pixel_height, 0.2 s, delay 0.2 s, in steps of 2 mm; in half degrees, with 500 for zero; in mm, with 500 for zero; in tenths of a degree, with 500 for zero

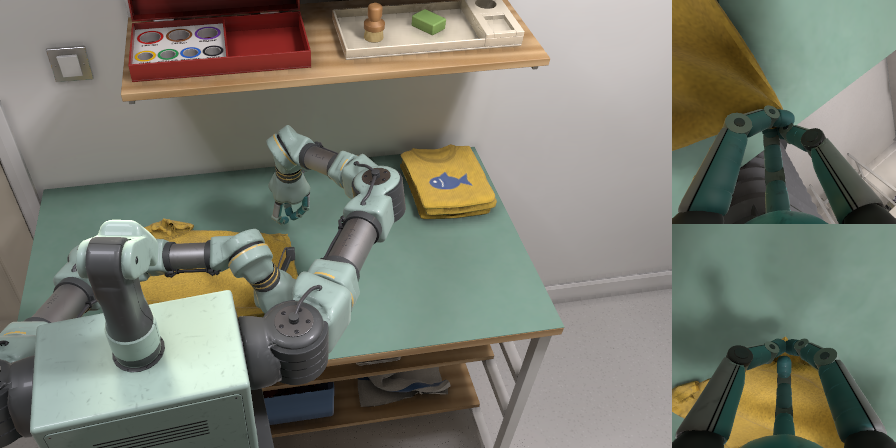R -99 1145 1198, -3 99 17, 41 16 -90, 5, tips 0 -5 146, 4 6 147, -16 10 144. L -68 1143 875, 37 93 6, 92 -37 15, 11, tips 0 -10 141, 9 9 137, 16 -9 141. Base. Camera 1993, 1 70 71, 100 -1 0

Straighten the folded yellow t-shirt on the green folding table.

R289213424500500500512t500486500i513506500m501499502 L297320425500500500517t500487488i483495492m513526479
